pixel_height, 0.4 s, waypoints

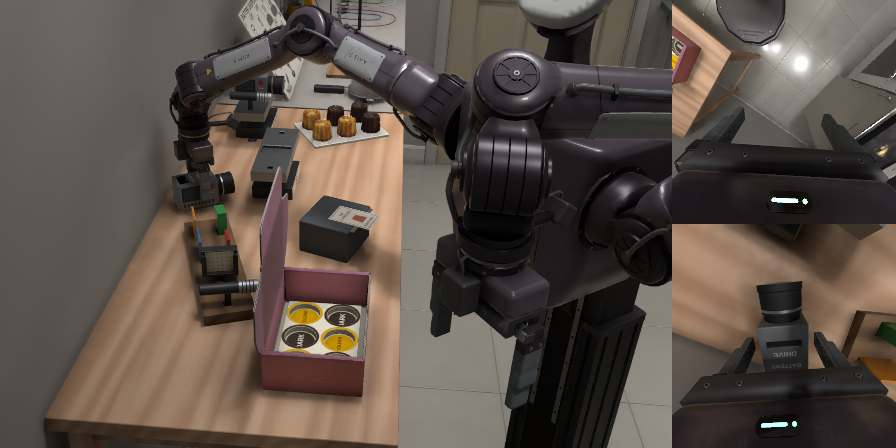R -289 839 1523, 0 100 0, 44 0 -90, 84. L 154 518 593, 0 100 0, 50 0 -87, 110. Base. Camera 886, 1 52 85, 100 -2 0

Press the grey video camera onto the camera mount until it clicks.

R199187041500500500500 L476356369 B500500500
